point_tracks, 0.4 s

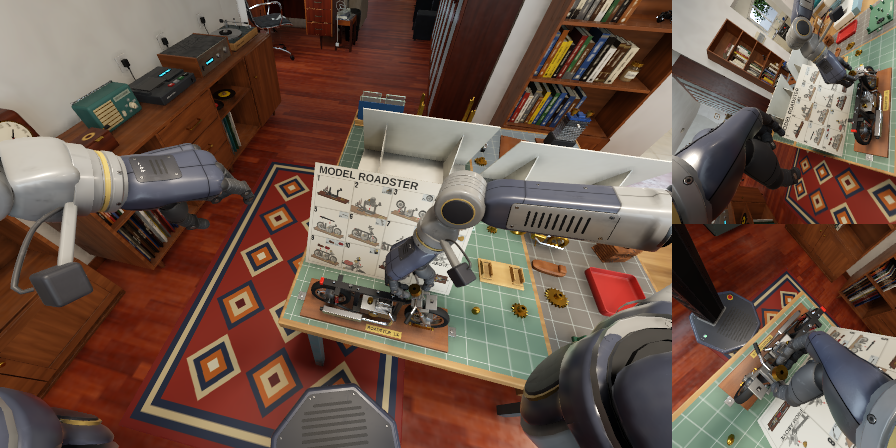R 165 134 550, 41 63 65, -91 24 34, 27, tips 15 26 124, 24 68 125, 6 68 125, -10 40 63, -22 40 56. L -164 -20 387, 4 28 96, -86 50 -11, 38, tips 15 -11 124, 15 -83 125, 6 -44 74, -10 -40 66, -22 -39 59. Base. Head -5 52. Camera 705, 1 -62 -79
0: (399.4, 255.2, 0.471)
1: (425.7, 285.2, 0.542)
2: (402.8, 288.8, 0.558)
3: (0.015, 0.026, 0.124)
4: (0.024, 0.068, 0.125)
5: (0.006, 0.068, 0.125)
6: (-0.010, 0.040, 0.063)
7: (-0.022, 0.040, 0.056)
10: (171.5, 170.7, 0.272)
11: (205.8, 219.2, 0.384)
12: (241.2, 199.8, 0.390)
13: (0.015, -0.011, 0.124)
14: (0.015, -0.083, 0.125)
15: (0.006, -0.044, 0.074)
16: (-0.010, -0.040, 0.066)
17: (-0.022, -0.039, 0.059)
base: (0.000, 0.000, 0.000)
head: (-0.093, 0.914)

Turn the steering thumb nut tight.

0: (399.0, 254.9, 0.471)
1: (420.1, 278.4, 0.556)
2: (406.6, 295.1, 0.544)
4: (0.024, 0.067, 0.125)
6: (-0.010, 0.040, 0.066)
7: (-0.022, 0.040, 0.058)
10: (171.5, 170.6, 0.273)
11: (205.7, 219.2, 0.384)
12: (241.3, 199.7, 0.391)
13: (0.015, -0.010, 0.124)
17: (-0.021, -0.039, 0.059)
